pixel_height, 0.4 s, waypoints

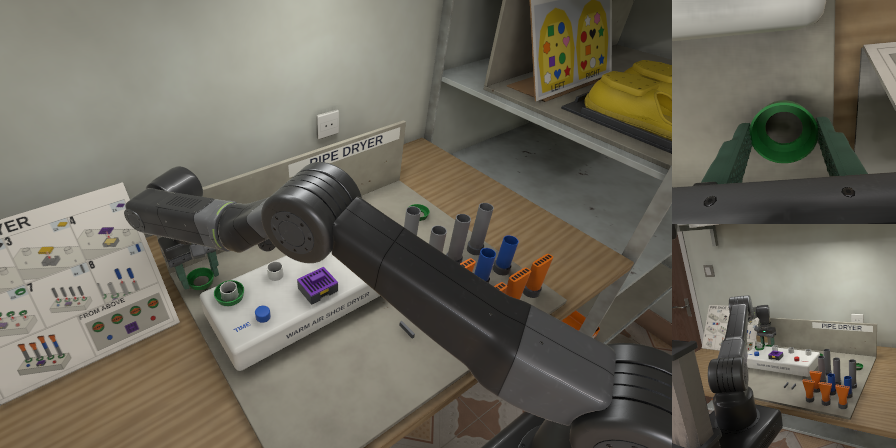R -293 701 674, 0 100 0, -83 0 -56, 56. Base. Camera 743, 0 63 77, 100 0 0

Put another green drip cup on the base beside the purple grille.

R219253121500500500495
